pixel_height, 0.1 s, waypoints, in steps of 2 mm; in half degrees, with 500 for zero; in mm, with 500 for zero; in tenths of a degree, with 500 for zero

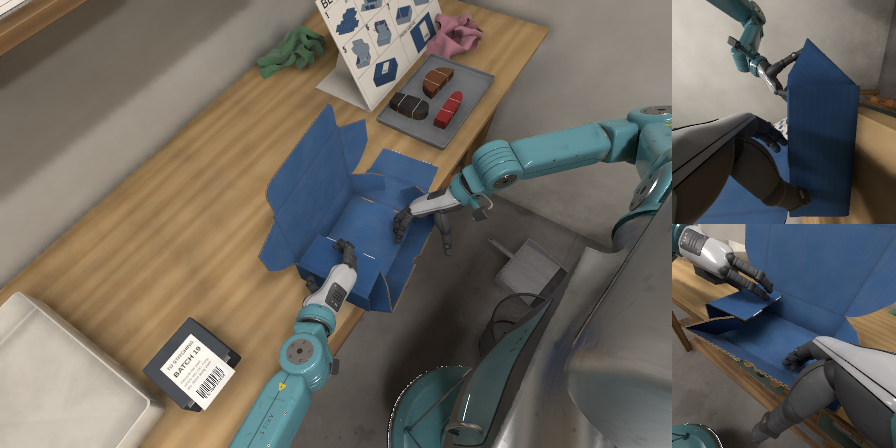R 124 746 371, -6 90 -44, -90 14 42, 93, tips 15 -7 124, 21 99 126, 4 102 125. L -75 701 309, -33 60 73, -73 33 -60, 68, tips 15 -5 124, 21 -88 125, 4 -88 125. Base. Camera 1628, -7 87 49, 100 8 0

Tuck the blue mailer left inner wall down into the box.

R421242440500500500490t500504500i500495500m500494500 L325264463500500500499t500500500i501500499m500500500 B500500500
